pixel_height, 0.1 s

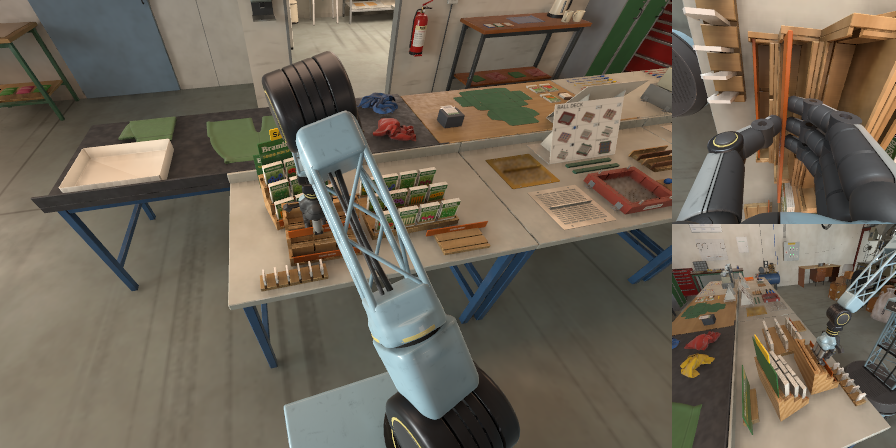R -73 833 766, 1 100 10, -22 -9 97, 0, tips 0 -13 175, 30 10 178, 0 10 178, -30 10 178. Base. Camera 981, 0 73 68, 100 0 0

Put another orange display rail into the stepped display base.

R315227145500500500501t500512495i500494498m500494498r500494498 B500500500
